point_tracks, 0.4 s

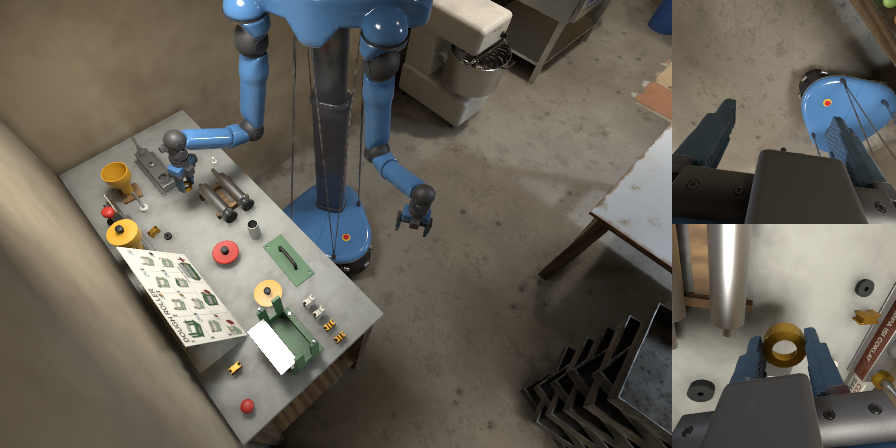R -580 -151 1509, -13 60 79, -40 70 -60, 41. L 283 20 1469, -1 51 86, -97 -23 12, 94. Base. Camera 1380, 1 -51 -86
0: (179.3, 161.4, 1.414)
1: (190.0, 179.0, 1.527)
2: (180.0, 189.1, 1.491)
10: (416.4, 211.3, 1.366)
11: (395.4, 225.0, 1.476)
12: (425.4, 231.9, 1.462)
base: (0.000, 0.000, 0.000)

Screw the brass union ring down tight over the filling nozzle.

0: (161.7, 144.7, 1.433)
1: (171.5, 163.6, 1.543)
2: (162.2, 171.1, 1.513)
10: (416.4, 211.4, 1.366)
11: (395.4, 225.0, 1.476)
12: (425.4, 232.0, 1.462)
